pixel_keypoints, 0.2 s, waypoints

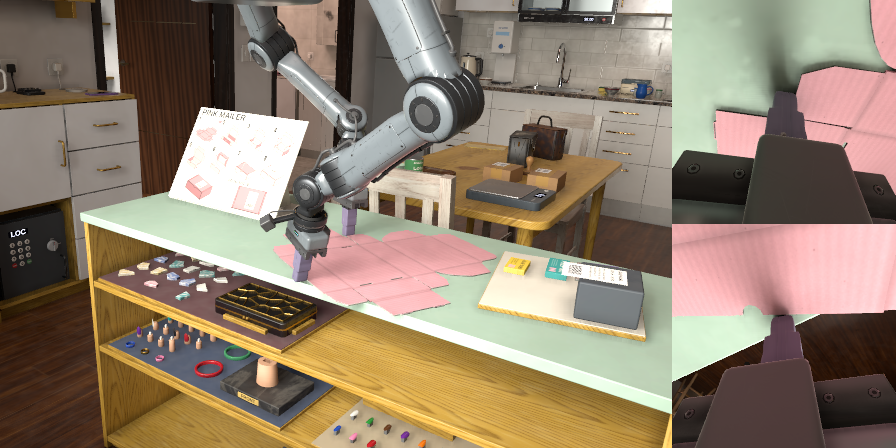R -76 107 1288, -17 85 49, 48 51 -72, 0. L 33 17 1591, -4 95 30, 50 28 -82, 0. Base. Camera 509, 4 -95 -30

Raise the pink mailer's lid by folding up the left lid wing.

R472483493461551495466562491 L515428496515497494510492498 B500500500
